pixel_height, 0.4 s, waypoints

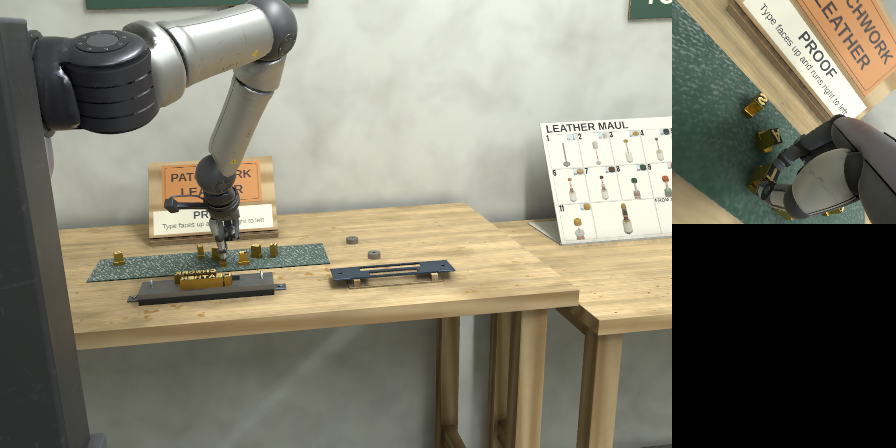R -232 409 1236, 1 100 0, -3 0 100, 4, tips 13 26 104, 14 50 106, 6 37 55, -8 34 49. Base. Camera 435, -1 28 96, 100 3 0

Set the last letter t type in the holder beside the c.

R222242045500500500496t501512496i501489496m500501498r500500499
